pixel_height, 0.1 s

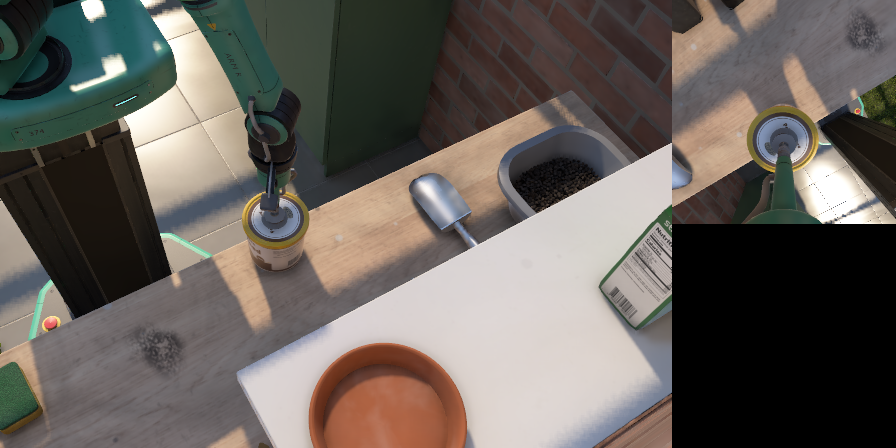R -42 1003 633, -1 100 0, -100 -1 -5, 0. Camera 1112, 5 85 53, 100 -6 0

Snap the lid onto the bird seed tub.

R273220106500500500500
